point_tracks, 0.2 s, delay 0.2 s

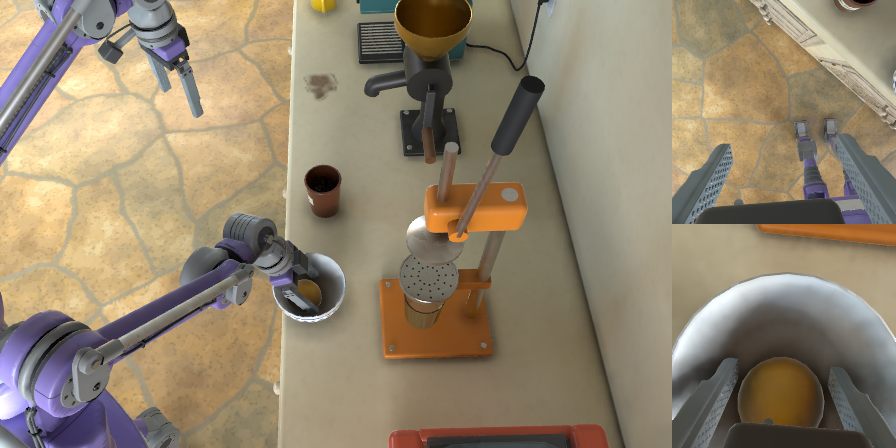R -47 133 1230, 41 48 77, 2 84 -54, 69. L -272 -222 1081, 4 54 84, 72 57 -40, 80. Camera 1148, -4 -54 -84
0: (282.6, 263.9, 1.138)
1: (311.5, 270.1, 1.254)
2: (311.6, 310.6, 1.206)
10: (160.4, 42.2, 0.980)
11: (197.5, 110.3, 1.061)
12: (162.3, 82.3, 1.101)

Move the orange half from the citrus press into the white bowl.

0: (278.4, 258.5, 1.121)
1: (308.1, 263.6, 1.240)
2: (308.0, 308.0, 1.188)
10: (160.4, 42.2, 0.980)
11: (197.5, 110.4, 1.061)
12: (162.2, 82.4, 1.101)
